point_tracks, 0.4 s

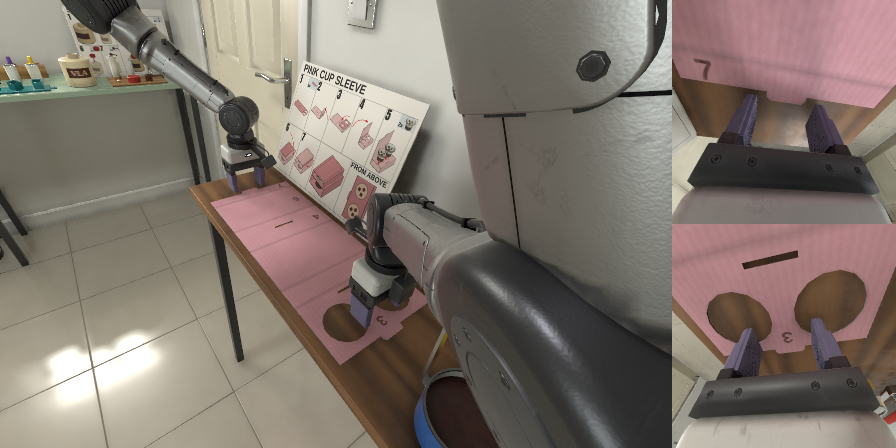R 68 134 524, -8 80 59, 79 -32 53, 62. L -235 -111 828, -8 80 59, -79 32 -53, 62. Base. Camera 441, 8 -80 -59
0: (389.2, 249.3, 0.452)
1: (357.5, 315.0, 0.502)
2: (392.9, 292.7, 0.545)
10: (241.0, 136.9, 0.757)
11: (230.6, 184.8, 0.806)
12: (259.7, 177.1, 0.850)
base: (0.000, 0.000, 0.000)

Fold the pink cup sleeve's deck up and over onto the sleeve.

0: (389.1, 249.2, 0.452)
1: (357.4, 314.9, 0.502)
2: (392.9, 292.6, 0.545)
10: (241.5, 140.3, 0.763)
11: (233.0, 187.1, 0.815)
12: (258.4, 180.3, 0.853)
